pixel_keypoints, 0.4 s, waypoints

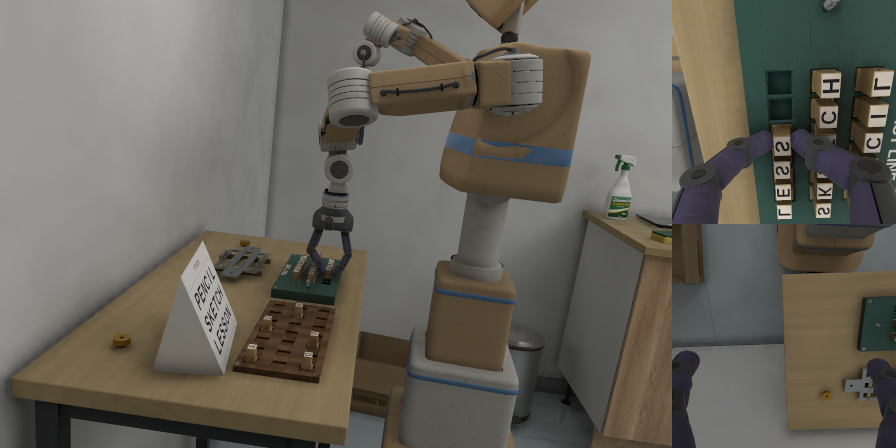R 58 -228 1575, -11 97 23, -16 21 -96, 126, tips 0 -74 146, 0 74 147. L -19 103 1308, -11 97 23, -99 -12 6, 11, tips 0 13 146, 0 -15 147. Base. Camera 443, 11 -97 -23

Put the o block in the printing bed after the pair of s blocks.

R525311500 L498480495484554496501557495t500506500i500497500 B500500500
